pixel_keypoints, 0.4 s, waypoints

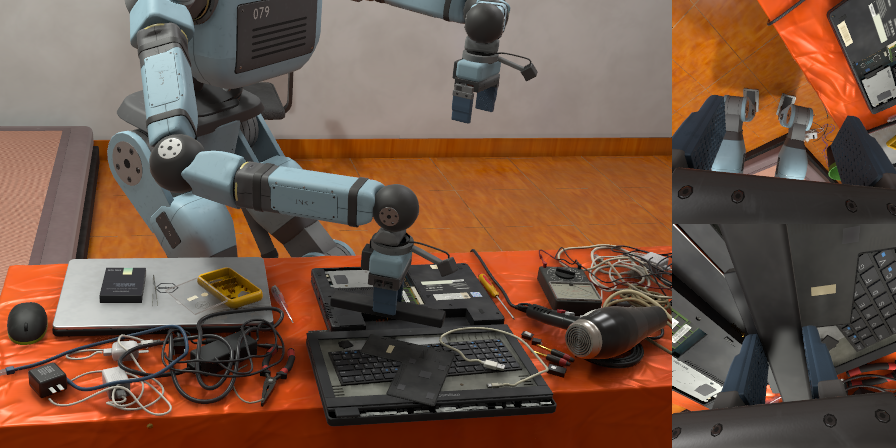R 88 129 1558, -4 90 44, -29 41 -86, 34. L 275 -228 1830, -6 91 41, -56 31 -77, 94. Camera 850, 6 -91 -41

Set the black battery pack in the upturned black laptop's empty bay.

R583507526574589522578608528 L643240500
